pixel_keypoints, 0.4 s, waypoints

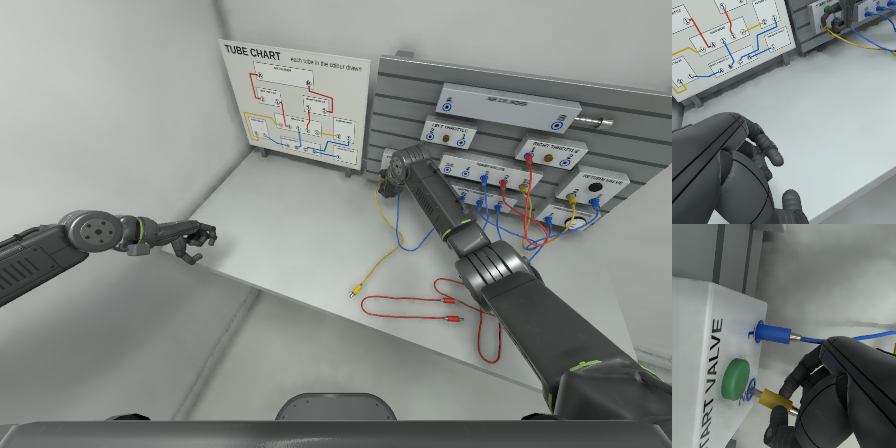R 141 -136 779, -44 -34 83, 40 75 53, 2, tips 14 28 91, 15 48 93, 6 38 53, -9 36 47, -18 35 43. L -291 64 575, 34 69 63, -40 72 -57, 14, tips 14 -21 90, 14 -59 91, 5 -37 62, -8 -34 56, -18 -33 51. Base. Head 0 52. Camera 612, 0 -62 -78

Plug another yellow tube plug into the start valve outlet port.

R574445499547429502548435496t502514493i503487492m500500500r500500500l501499501 L331484500365551497378530503t500500500m500500500r500500500l500500500 B500500500 E500499
